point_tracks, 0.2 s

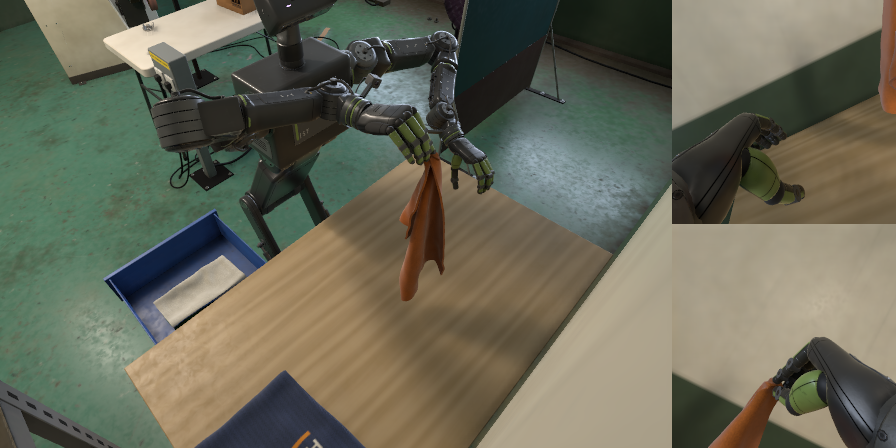R 172 -138 786, 67 73 15, 40 -18 -90, 0, tips 15 35 124, 22 50 126, 4 47 126, -13 47 122, -27 49 109. L 377 -105 1179, 11 94 33, -60 -20 78, 70, tips 15 -4 125, 21 -89 125, 4 -89 125, -12 -90 122, -27 -90 109. Base. Camera 1849, -5 -65 -76
0: (384.4, 101.6, 0.768)
1: (422.3, 152.3, 0.795)
2: (428.6, 148.7, 0.777)
3: (0.015, 0.035, 0.124)
4: (0.022, 0.050, 0.126)
5: (0.004, 0.047, 0.126)
6: (-0.013, 0.047, 0.122)
7: (-0.027, 0.049, 0.109)
10: (466.8, 143.9, 1.140)
11: (454.3, 184.0, 1.214)
12: (480.9, 188.1, 1.145)
13: (0.015, -0.004, 0.125)
14: (0.021, -0.089, 0.125)
15: (0.004, -0.089, 0.125)
16: (-0.012, -0.090, 0.122)
17: (-0.027, -0.090, 0.109)
base: (0.000, 0.000, 0.000)

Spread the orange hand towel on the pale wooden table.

0: (382.2, 99.0, 0.769)
1: (420.3, 149.6, 0.796)
2: (426.5, 145.9, 0.778)
3: (0.019, 0.068, 0.108)
4: (0.019, 0.029, 0.116)
5: (0.005, 0.038, 0.120)
6: (-0.013, 0.048, 0.122)
10: (465.7, 142.5, 1.141)
11: (453.3, 182.8, 1.215)
12: (480.0, 186.6, 1.145)
14: (0.021, -0.090, 0.125)
17: (-0.028, -0.092, 0.109)
base: (-0.031, 0.007, 0.000)
